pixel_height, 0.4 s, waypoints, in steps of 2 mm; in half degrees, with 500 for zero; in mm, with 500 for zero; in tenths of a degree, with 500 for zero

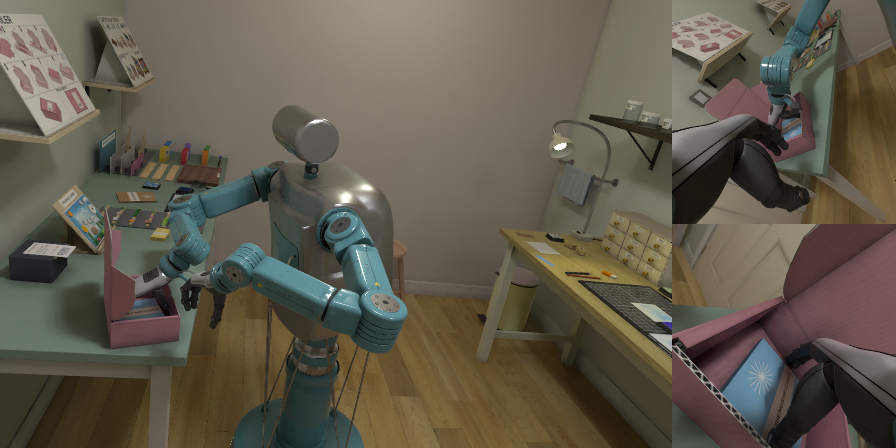R -389 744 1171, -14 97 20, -88 -3 -47, 96, tips 2 -16 120, 21 111 120, 4 111 122. L -203 625 1015, -11 99 9, 77 14 -62, 61, tips 15 -9 124, 21 -84 126, 4 -84 125. Base. Camera 1570, 5 34 94, 99 -16 0

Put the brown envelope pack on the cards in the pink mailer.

R141289446500500500500t510500501i500497502m500499501 L202312473500500500501t500500500i500500500m500500500 B500500500
